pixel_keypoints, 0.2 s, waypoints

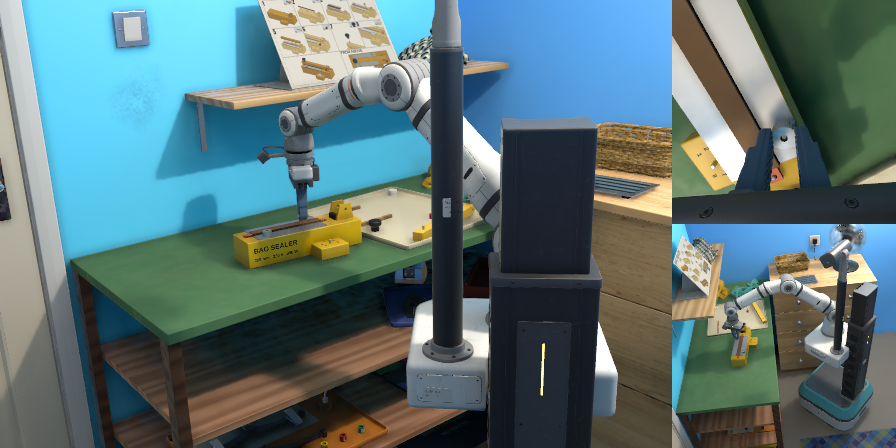R -83 -32 1886, 5 95 30, -17 -29 94, 18. Base. Camera 624, -5 -95 -30

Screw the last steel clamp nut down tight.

R463409500467484497465475503
